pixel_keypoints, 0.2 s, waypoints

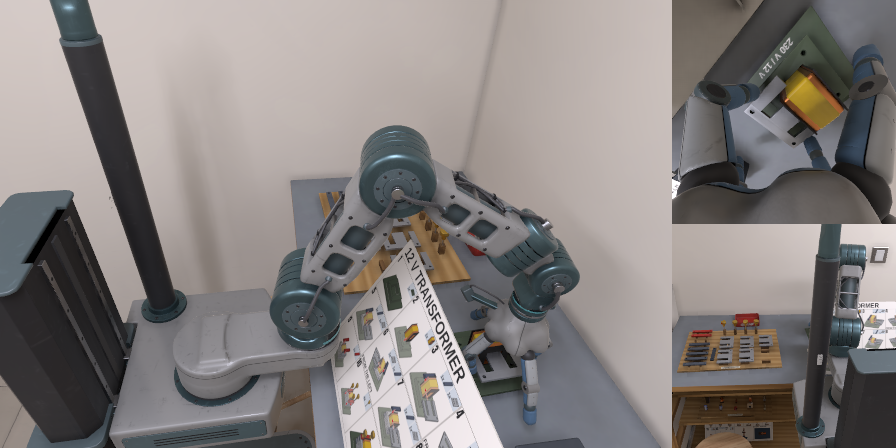R 310 263 832, -4 76 65, 98 -9 16, 92, tips 0 -54 158, 109 0 149, 0 57 157, -109 0 149. Base. Camera 764, 2 -80 -60

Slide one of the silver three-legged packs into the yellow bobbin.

R678645507636708508682697505t500504500i500500500m500494499r500500501 B500500500
